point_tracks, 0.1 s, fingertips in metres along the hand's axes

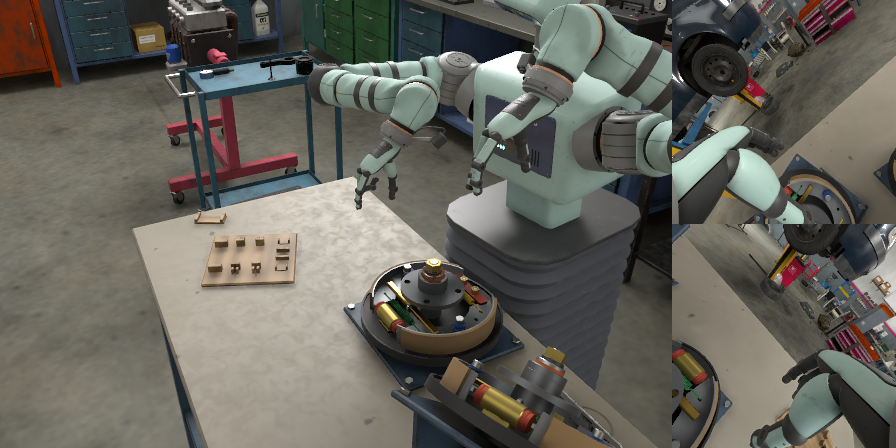R 76 -48 1177, 3 86 51, -89 26 -37, 41, tips 12 3 105, 13 76 106, 6 36 62. L 226 -67 840, 3 86 51, 84 -29 45, 81, tips 13 10 103, 18 -89 104, 3 -90 105. Base. Camera 814, -3 -86 -51
0: (374.5, 140.5, 1.116)
1: (388.0, 194.5, 1.189)
2: (360.6, 202.1, 1.166)
3 thumb: (0.012, 0.003, 0.105)
4 index: (0.013, 0.076, 0.106)
5 middle: (0.006, 0.036, 0.062)
10: (509.6, 89.2, 0.780)
11: (525.4, 164.9, 0.863)
12: (472.3, 183.7, 0.818)
13 thumb: (0.013, 0.010, 0.103)
14 index: (0.018, -0.089, 0.104)
15 middle: (0.003, -0.090, 0.105)
base: (0.000, 0.000, 0.000)

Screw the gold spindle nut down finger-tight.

done
